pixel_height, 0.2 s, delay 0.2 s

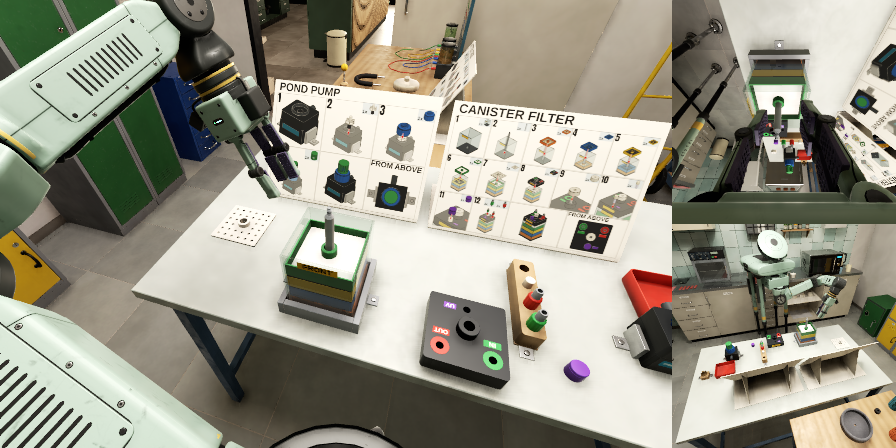R -96 302 427, 41 90 -13, 31 0 95, 42. Base. Head 0 44. Camera 557, 0 69 73, 100 0 0

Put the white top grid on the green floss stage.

R251177204506500519506 B500500500
